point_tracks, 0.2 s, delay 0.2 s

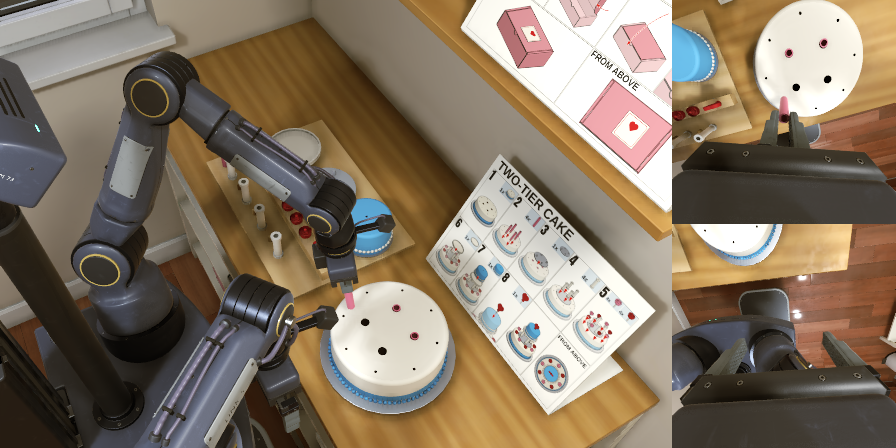R -90 238 969, 1 62 78, 47 69 -55, 110. L 18 107 1235, 13 60 79, 12 78 -62, 14. Base. Camera 1238, -1 -62 -78
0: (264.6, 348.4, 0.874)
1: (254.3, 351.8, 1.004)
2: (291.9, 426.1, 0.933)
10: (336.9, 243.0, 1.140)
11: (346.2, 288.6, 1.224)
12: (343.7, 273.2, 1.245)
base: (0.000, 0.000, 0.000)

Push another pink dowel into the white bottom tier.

0: (265.0, 348.5, 0.874)
1: (254.6, 351.9, 1.004)
2: (292.2, 426.3, 0.933)
10: (364.8, 281.4, 1.102)
11: (372.7, 323.5, 1.189)
12: (372.7, 313.7, 1.201)
